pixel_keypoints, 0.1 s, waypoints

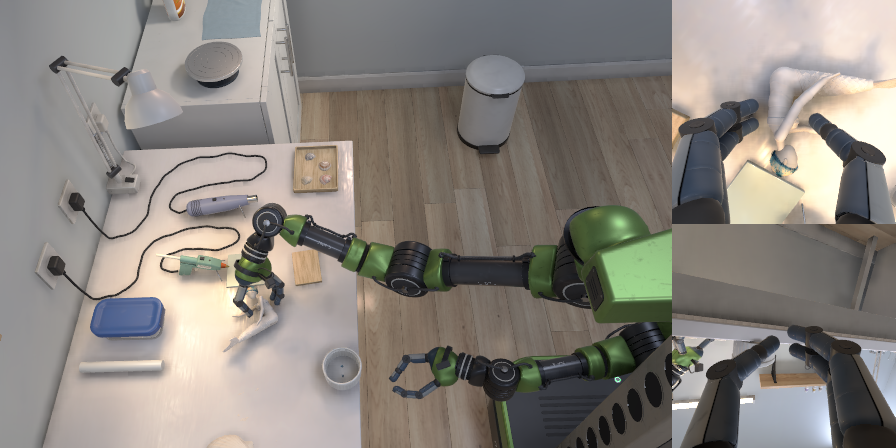R 146 374 1344, -91 38 14, 32 88 -34, 9, tips 0 -14 145, 12 12 146, -12 12 146. L -185 201 1425, 12 81 57, -81 41 -42, 55, tips 0 37 146, 12 -36 147, -12 -36 146. Camera 2061, -6 -57 -82

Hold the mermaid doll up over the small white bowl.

R608709500559728499562742501t500499500i500501500m500501500 L416563500414628501437609499t500495500i500505500m500505500
